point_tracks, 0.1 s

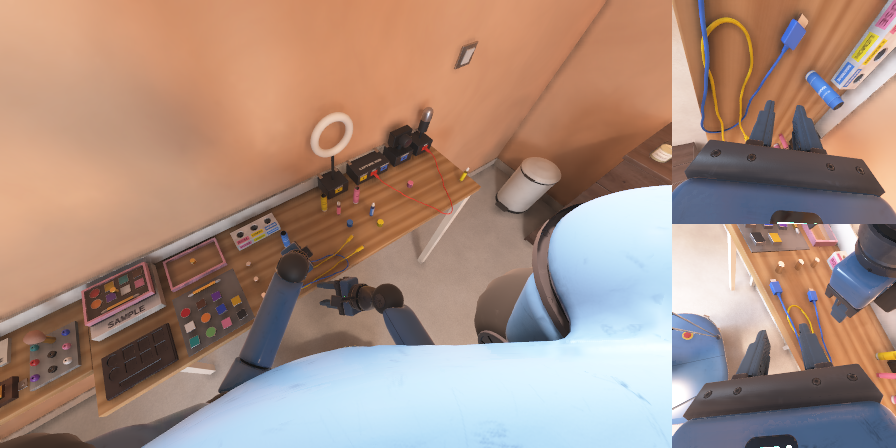R -36 210 776, -72 12 68, -16 -99 1, 42. L -118 100 851, -6 -4 100, -60 -79 -6, 28. Base. Camera 1656, 0 -53 -85
0: (353.9, 295.4, 0.694)
1: (324.8, 302.9, 0.775)
2: (321.5, 282.3, 0.776)
10: (296.0, 259.7, 0.731)
11: (295.0, 247.5, 0.849)
12: (303.9, 258.9, 0.852)
base: (0.000, 0.000, 0.000)

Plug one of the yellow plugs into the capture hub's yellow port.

0: (353.9, 295.5, 0.694)
1: (324.7, 303.0, 0.775)
2: (321.5, 282.4, 0.776)
10: (308.0, 248.0, 0.746)
11: (309.4, 241.1, 0.867)
12: (319.0, 251.6, 0.863)
